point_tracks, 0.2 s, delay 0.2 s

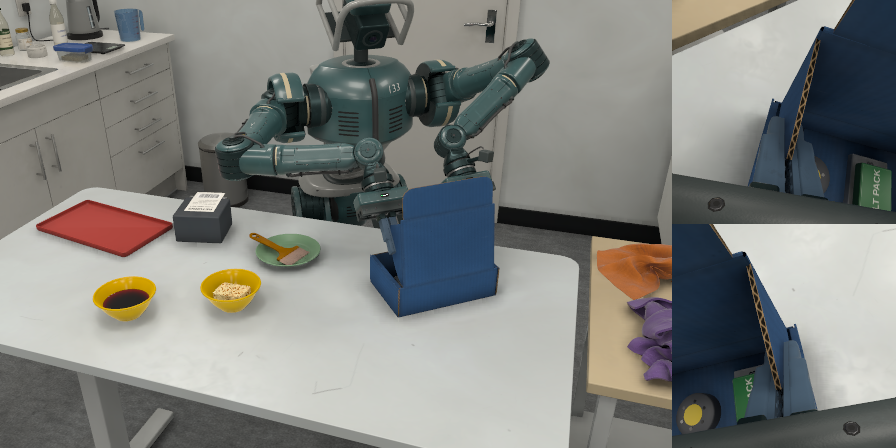R 120 48 1368, 23 94 -26, -95 16 -26, 2. L 312 10 1429, 28 93 -25, -92 18 -35, 2. Base. Camera 811, -2 -89 -46
0: (379.1, 192.4, 1.399)
1: (398.6, 245.5, 1.371)
2: (388.4, 247.4, 1.365)
10: (461.9, 176.8, 1.459)
11: (476.0, 228.6, 1.425)
12: (484.8, 226.7, 1.433)
base: (0.000, 0.000, 0.000)

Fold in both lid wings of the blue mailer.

0: (372.3, 203.6, 1.448)
1: (395.0, 249.2, 1.392)
2: (386.1, 251.0, 1.387)
10: (453.0, 188.5, 1.508)
11: (472.0, 232.9, 1.447)
12: (479.8, 231.3, 1.454)
